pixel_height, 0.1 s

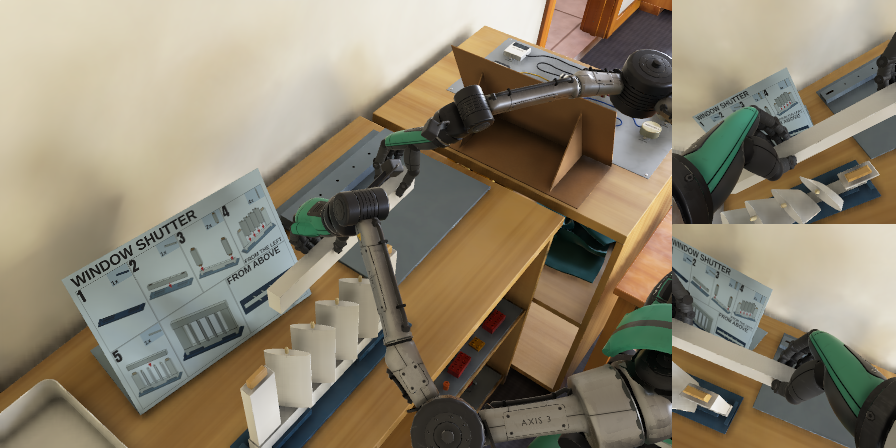R 99 892 950, -21 94 -27, -78 0 63, 22, tips 15 25 124, 21 62 125, 5 63 125, -12 63 121, -27 62 109. L -18 886 803, 10 98 14, 78 1 -63, 22, tips 15 -26 124, 21 -62 126, 4 -63 125, -12 -63 122, -27 -61 109. Base. Camera 1174, 0 72 69, 100 0 0

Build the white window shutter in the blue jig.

R382196297500501500485t504537485i499480492m500489495r500496499l501496499 L316255304500500499485t504464485i499520492m500508496r501506498l500501500 B500500500
